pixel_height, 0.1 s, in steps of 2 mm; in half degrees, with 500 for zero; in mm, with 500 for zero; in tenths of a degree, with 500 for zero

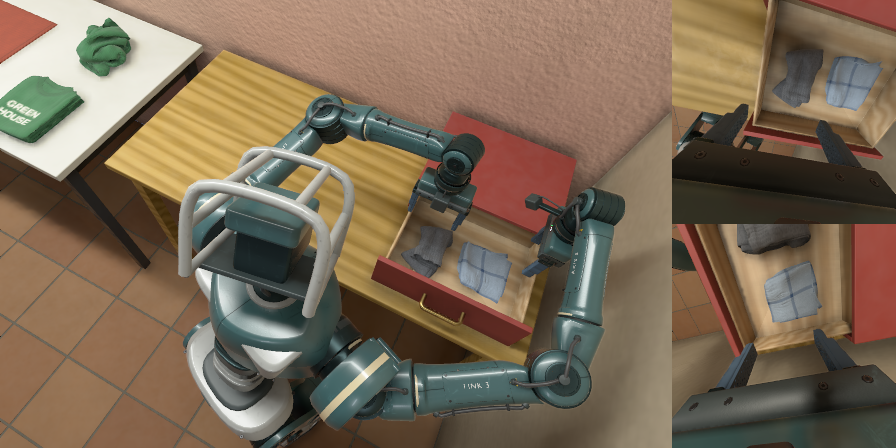R 482 779 387, -6 100 4, 45 0 89, 80. L 270 778 482, 0 100 -2, 89 -1 -45, 95. Base. Camera 1801, 5 86 50, 100 -6 0

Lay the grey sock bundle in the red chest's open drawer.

done
